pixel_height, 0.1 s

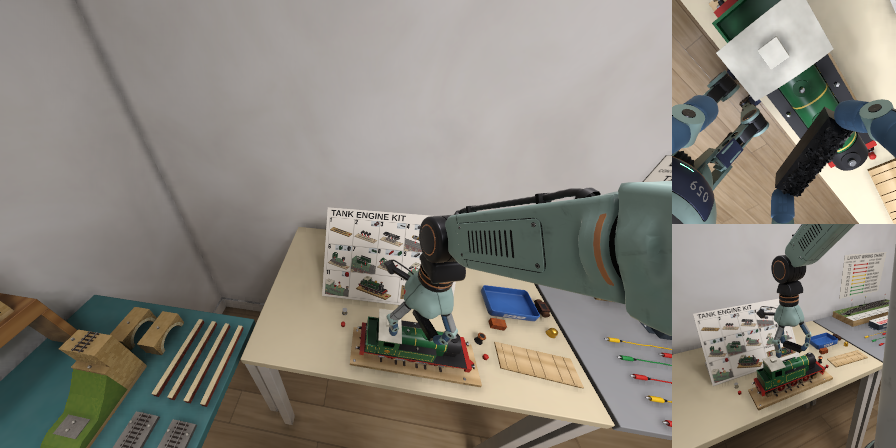R 179 509 283, 0 100 -1, 96 0 28, 84, tips 0 -56 146, 41 22 147, -42 23 147. Base. Camera 716, 0 63 78, 100 0 0

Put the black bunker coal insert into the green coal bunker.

R393313211500523501485i493499499m507499499
